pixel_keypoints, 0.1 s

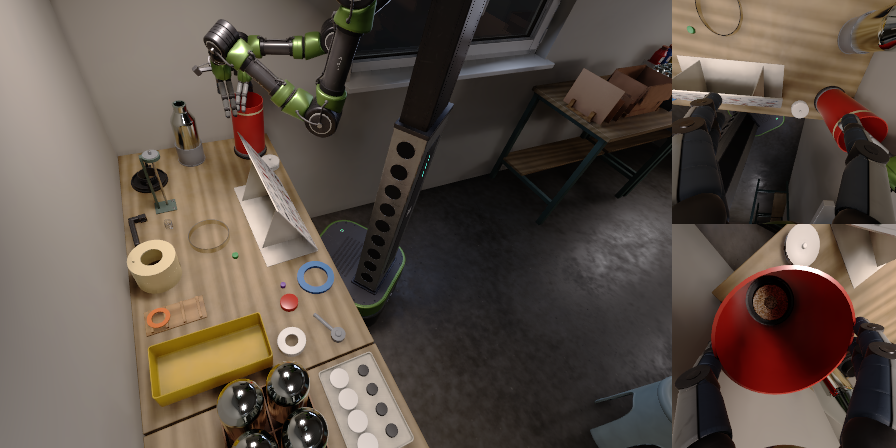R -369 -502 1478, -13 79 60, -9 60 -80, 126, tips 0 -75 145, 12 78 144, -12 77 144. L -366 -407 1188, -11 66 74, -43 -70 57, 126, tips 0 75 145, 12 -74 147, -12 -74 147. Base. Camera 1041, 11 -66 -74

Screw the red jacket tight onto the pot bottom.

R413275499424315493398322512t500509503i500489504m500491503 L384262500
